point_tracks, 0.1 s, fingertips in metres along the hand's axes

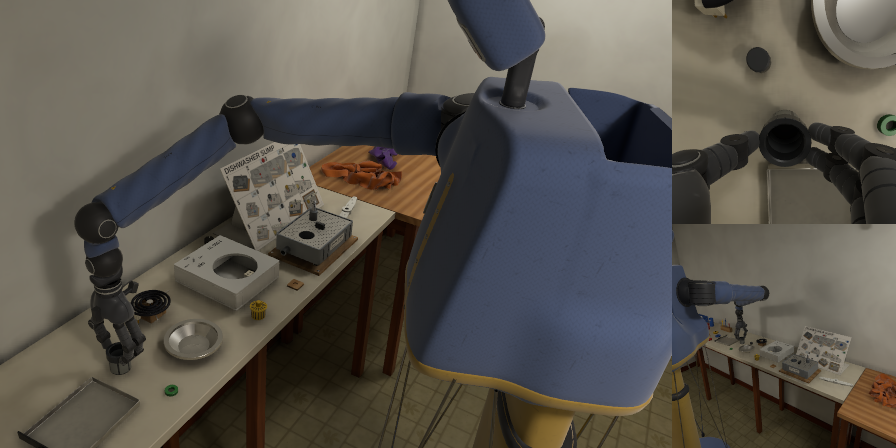R -539 306 1444, -8 85 51, 86 32 -39, 51, tips 0 -38 177, 15 36 178, -15 36 178. Base. Camera 1108, 8 -86 -51
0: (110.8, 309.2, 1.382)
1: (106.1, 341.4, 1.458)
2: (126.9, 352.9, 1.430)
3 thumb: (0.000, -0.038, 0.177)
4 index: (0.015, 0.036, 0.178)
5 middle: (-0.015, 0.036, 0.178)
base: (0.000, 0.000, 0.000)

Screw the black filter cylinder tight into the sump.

0: (110.8, 309.2, 1.382)
1: (108.6, 342.8, 1.454)
2: (124.4, 351.6, 1.433)
3 thumb: (0.000, -0.024, 0.173)
4 index: (0.015, 0.028, 0.176)
5 middle: (-0.015, 0.027, 0.176)
